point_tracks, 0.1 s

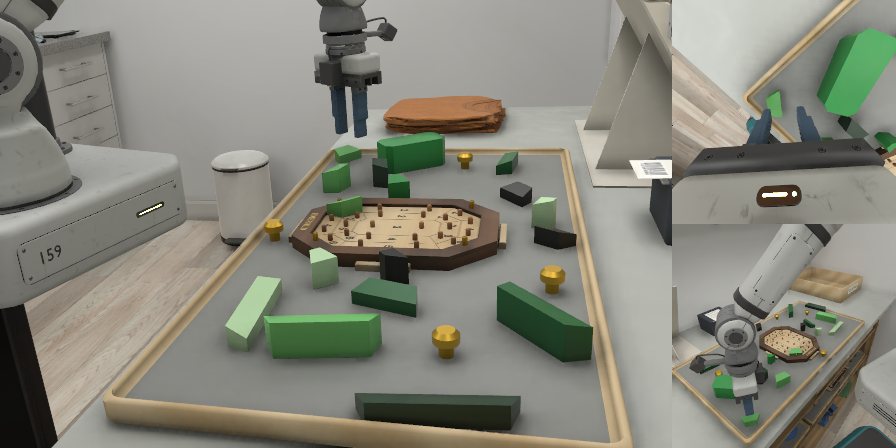R 24 -158 1167, 7 93 35, 65 22 -72, 36. Camera 340, -7 -93 -35
0: (344.8, 52.7, 1.125)
1: (338.6, 124.8, 1.187)
2: (361.4, 129.0, 1.147)

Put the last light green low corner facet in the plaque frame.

0: (345.4, 57.3, 1.149)
1: (339.2, 127.6, 1.211)
2: (361.7, 131.9, 1.171)
